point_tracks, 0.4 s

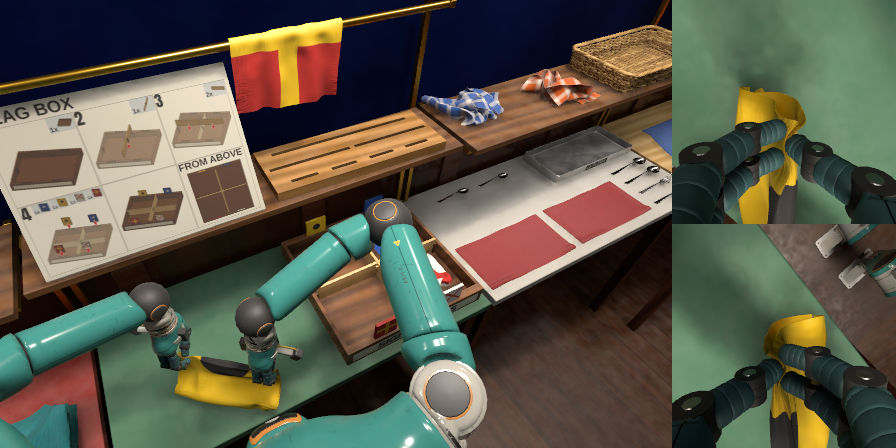R -147 325 944, -1 67 74, -16 73 -67, 0, tips 0 -10 145, 12 4 146, -12 4 147. L -346 299 964, 0 66 75, 16 -74 65, 0, tips 0 10 146, 12 -6 147, -12 -7 146. Base. Camera 1795, 2 -70 -71
0: (261.9, 345.2, 0.855)
1: (269.4, 365.9, 0.951)
2: (267.1, 374.6, 0.937)
3: (0.000, -0.010, 0.145)
4: (0.012, 0.004, 0.146)
5: (-0.012, 0.004, 0.147)
10: (166.2, 330.2, 0.874)
11: (183.5, 351.2, 0.971)
12: (180.1, 359.5, 0.958)
13: (0.000, 0.010, 0.146)
14: (0.012, -0.006, 0.147)
15: (-0.012, -0.007, 0.146)
base: (0.000, 0.000, 0.000)

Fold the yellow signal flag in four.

0: (268.2, 337.0, 0.901)
1: (274.8, 357.5, 0.996)
2: (272.6, 365.7, 0.983)
3: (0.000, -0.002, 0.142)
4: (0.012, -0.001, 0.144)
5: (-0.012, -0.003, 0.144)
10: (176.4, 323.5, 0.919)
11: (191.9, 344.0, 1.016)
12: (188.8, 351.9, 1.003)
13: (0.000, 0.002, 0.142)
14: (0.012, 0.000, 0.144)
15: (-0.012, -0.001, 0.144)
